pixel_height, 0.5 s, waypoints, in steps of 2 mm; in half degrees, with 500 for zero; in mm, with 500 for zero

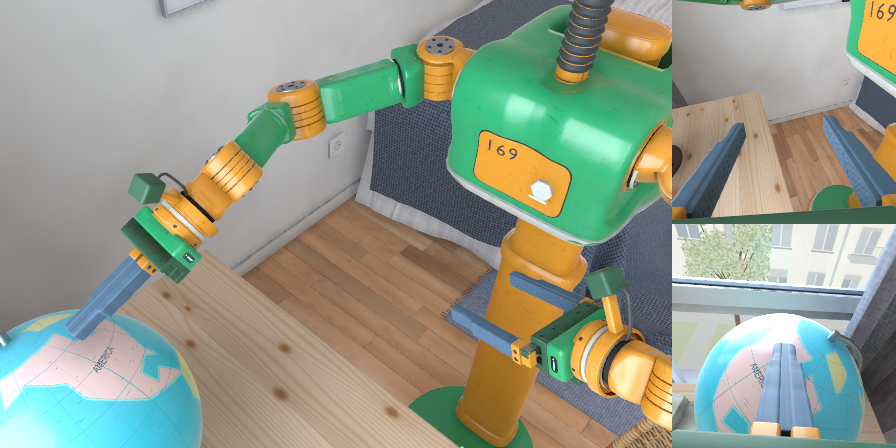R -264 529 396, -67 42 -62, -68 -1 73, 0. L 185 555 457, -50 38 78, 84 -2 55, 80. Camera 1673, 1 69 72, 100 -1 0

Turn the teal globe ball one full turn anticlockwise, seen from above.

R091364561500499500500 L492297559500500500500
